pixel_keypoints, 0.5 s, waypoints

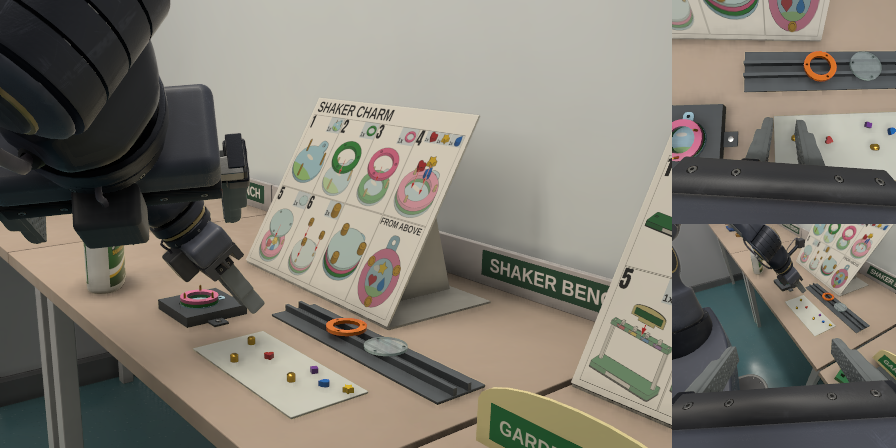R -127 -7 479, -11 30 95, 98 -11 15, 110. L -112 93 960, 51 72 47, 50 20 -84, 26. Camera 370, 1 -97 -23

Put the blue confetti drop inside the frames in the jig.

R264364499191499499401466499 L425564355493687362477668363
